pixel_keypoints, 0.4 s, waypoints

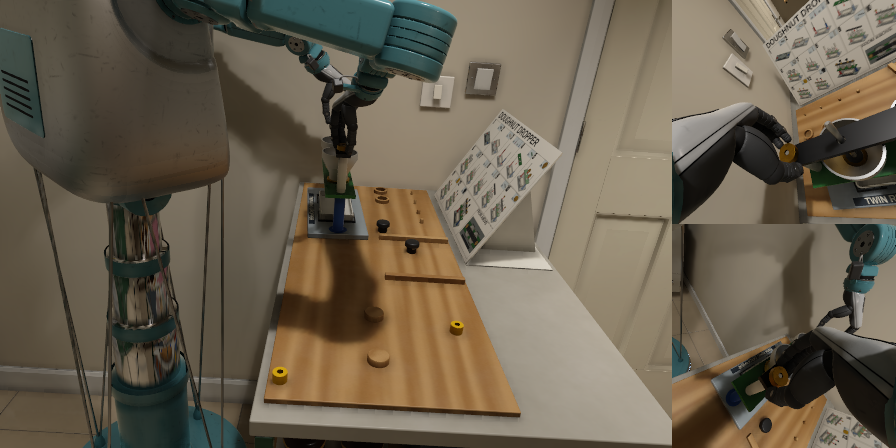R 17 -171 1138, -6 91 40, -39 -39 84, 36, tips 15 21 124, 21 73 126, 4 72 125. L 5 -273 1365, -8 91 40, -92 9 -39, 36, tips 16 -21 125, 21 -71 125, 4 -72 126. Base. Camera 532, 7 -91 -41

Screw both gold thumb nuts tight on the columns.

R510297498517384512496378486t500500500i500499500m500500500 L505271501498345488505337514t499499500m500500500 B500500500
